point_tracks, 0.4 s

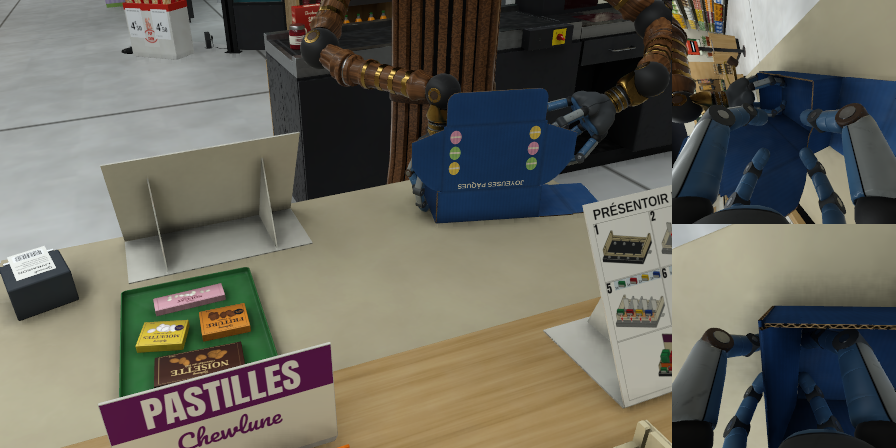R 254 -65 1552, 1 87 49, 75 32 -58, 69, tips 0 -44 179, 46 -1 179, 0 44 179, -44 0 179. L 512 -199 1495, -83 51 22, 35 16 92, 70, tips 0 45 179, 45 0 179, 0 -45 179, -46 2 179. Base. Camera 735, -5 -87 -49
0: (437.1, 154.5, 1.493)
1: (419.5, 192.7, 1.578)
2: (448.6, 202.9, 1.526)
3: (0.000, -0.044, 0.179)
4: (0.046, -0.001, 0.179)
5: (0.000, 0.044, 0.179)
6: (-0.044, 0.000, 0.179)
10: (586.3, 116.1, 1.469)
11: (542.2, 147.9, 1.537)
12: (541.1, 137.5, 1.454)
13: (0.000, 0.045, 0.179)
14: (0.045, 0.000, 0.179)
15: (0.000, -0.045, 0.179)
16: (-0.046, 0.002, 0.179)
base: (0.000, 0.000, 0.000)

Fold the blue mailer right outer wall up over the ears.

0: (437.3, 160.0, 1.501)
1: (417.3, 197.2, 1.586)
2: (447.7, 208.8, 1.533)
4: (0.042, 0.003, 0.180)
5: (0.002, 0.049, 0.181)
6: (-0.045, 0.001, 0.179)
10: (618.2, 114.8, 1.471)
11: (577.1, 150.2, 1.546)
12: (574.7, 142.1, 1.464)
16: (-0.045, 0.000, 0.179)
